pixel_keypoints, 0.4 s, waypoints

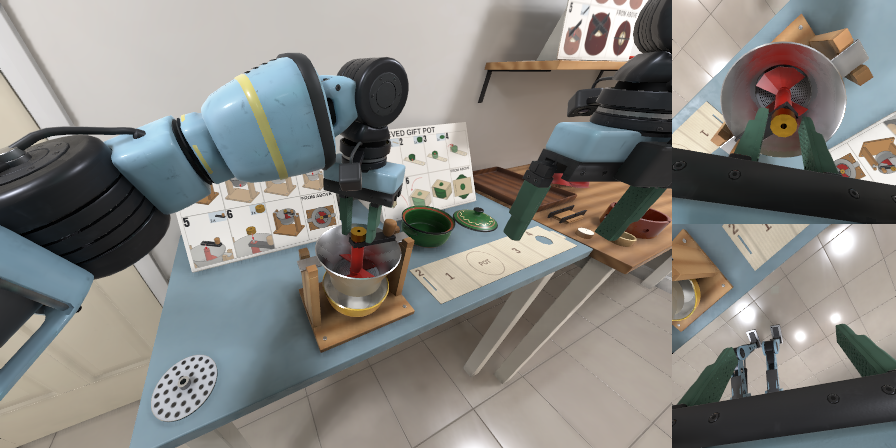R 285 6 286, 0 83 56, 100 0 0, 110. L 39 11 395, 0 82 57, -87 -28 41, 35. Head 0 34. Camera 429, 0 -83 -56

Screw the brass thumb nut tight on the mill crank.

R794354501 L526408499506513453535505548 E500500
